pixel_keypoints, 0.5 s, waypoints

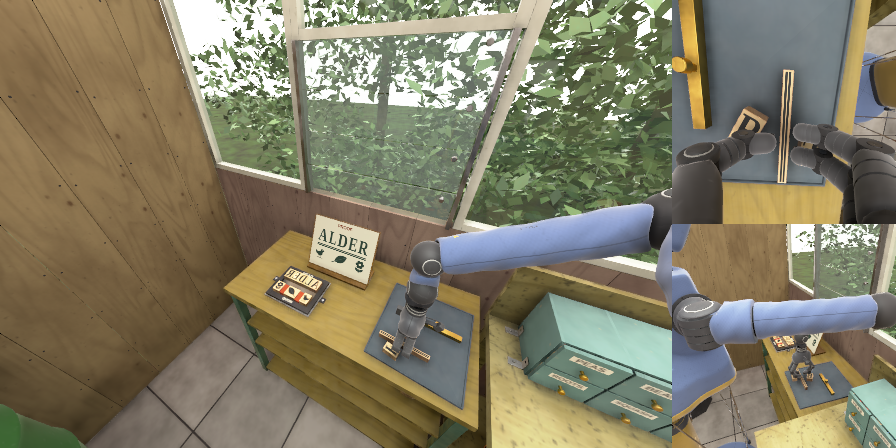R 231 389 748, 1 81 58, -53 50 -69, 17, tips 0 -21 159, 15 20 160, -15 19 161. Camera 1653, 0 -81 -58

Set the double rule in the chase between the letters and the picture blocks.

R574643508568668502566679512t500500499i500497499m500497499
